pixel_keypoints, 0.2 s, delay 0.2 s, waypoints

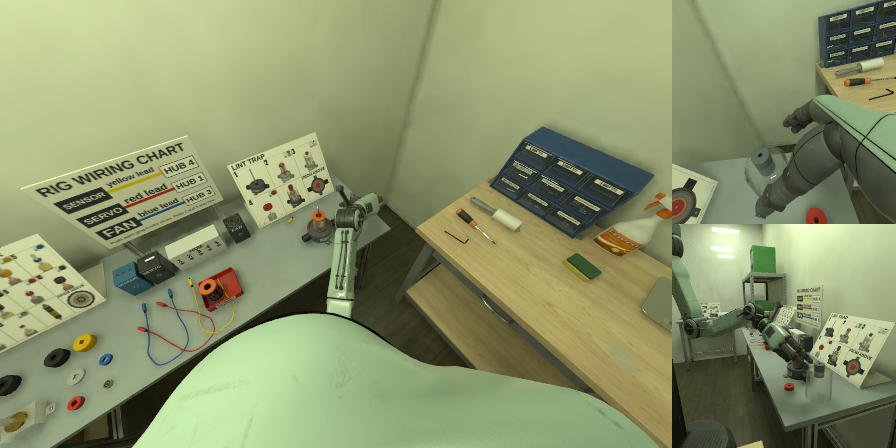R 90 -96 951, -25 -15 96, 94 -27 21, 115, tips 20 -13 148, 31 125 149, 8 126 150, -13 48 80. Camera 867, 0 -60 -80

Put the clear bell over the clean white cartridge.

R532473528507475528537465523t500500500i500500500m500500500r500500500
